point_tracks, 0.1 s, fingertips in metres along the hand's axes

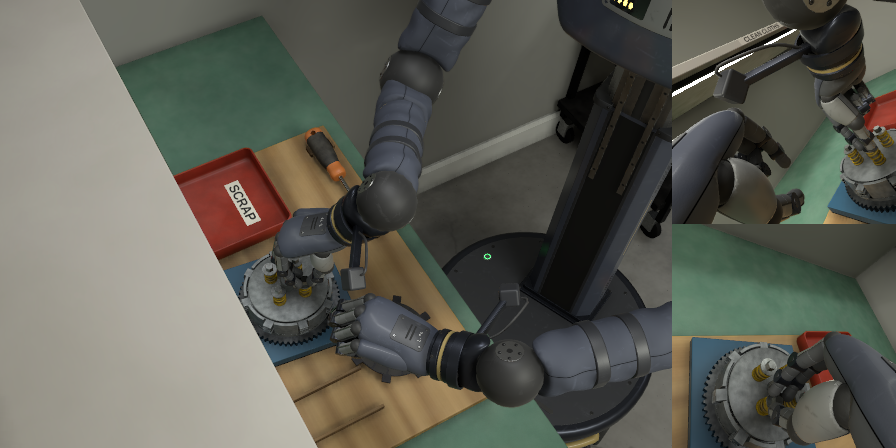R -43 76 1168, 0 57 82, -97 -19 13, 5, tips 15 38 124, 24 56 125, 6 60 125, -10 43 56, -22 42 51. L 14 133 1046, -56 23 80, 72 62 32, 13, tips 15 -27 124, 15 -66 125, 7 -43 74, -10 -40 66, -21 -39 60. Base. Camera 1117, 0 -57 -82
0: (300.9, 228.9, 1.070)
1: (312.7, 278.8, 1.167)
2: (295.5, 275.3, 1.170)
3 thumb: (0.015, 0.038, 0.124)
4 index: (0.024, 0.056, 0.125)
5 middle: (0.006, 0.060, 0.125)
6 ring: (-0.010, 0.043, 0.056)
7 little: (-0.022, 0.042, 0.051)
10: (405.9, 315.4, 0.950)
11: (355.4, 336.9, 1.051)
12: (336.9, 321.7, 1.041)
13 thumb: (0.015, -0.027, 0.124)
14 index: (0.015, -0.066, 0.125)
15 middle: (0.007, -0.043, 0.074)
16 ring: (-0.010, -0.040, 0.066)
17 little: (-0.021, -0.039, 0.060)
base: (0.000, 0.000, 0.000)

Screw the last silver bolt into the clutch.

0: (300.8, 228.7, 1.070)
1: (310.9, 278.3, 1.168)
2: (297.1, 275.6, 1.170)
3 thumb: (0.016, 0.043, 0.122)
4 index: (0.023, 0.052, 0.123)
5 middle: (0.006, 0.056, 0.123)
6 ring: (-0.010, 0.042, 0.056)
10: (406.2, 315.3, 0.950)
11: (355.7, 336.8, 1.051)
12: (337.2, 321.7, 1.041)
15 middle: (0.006, -0.043, 0.074)
